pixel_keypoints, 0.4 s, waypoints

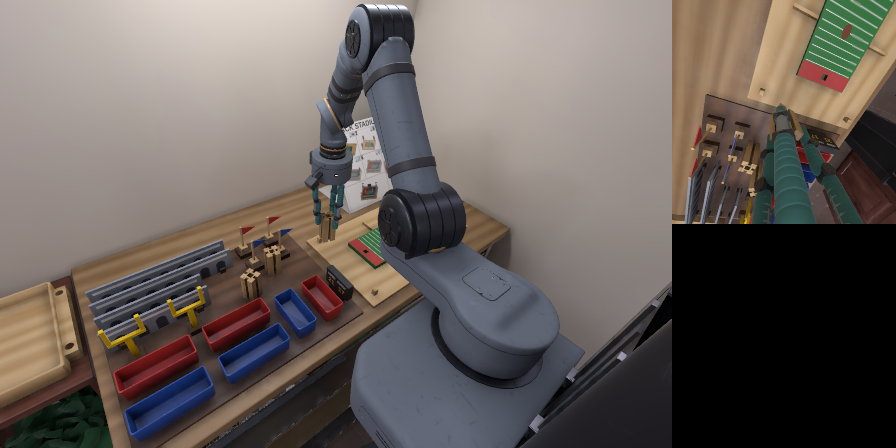R -21 -14 924, -6 78 62, 98 -7 20, 42. Base. Camera 719, 6 -77 -63

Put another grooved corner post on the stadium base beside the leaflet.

R507424538495479536512477536 B500498500
